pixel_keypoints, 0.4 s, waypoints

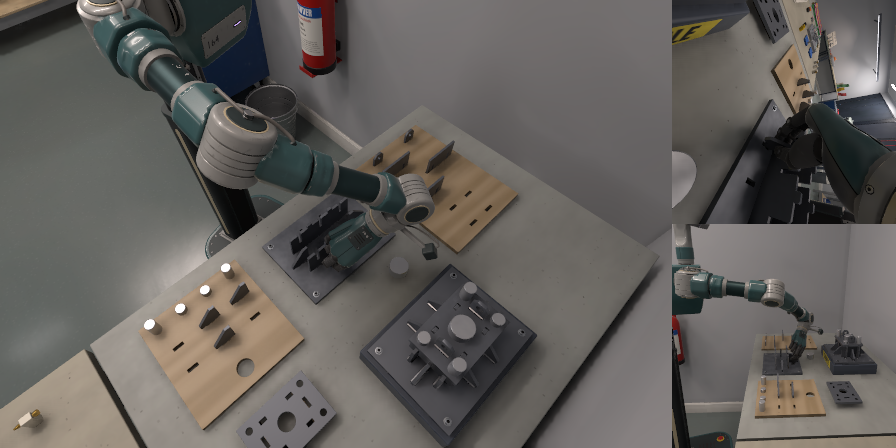R 3 72 836, -35 23 91, -71 57 -42, 0, tips 15 39 124, 24 54 125, 6 55 125, -10 42 56, -22 42 51. Base. Camera 1641, -2 -53 -84

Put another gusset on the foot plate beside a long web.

R523536505503547502498553506t502522491i497490496m499490495r500500500l501499501 B501500500
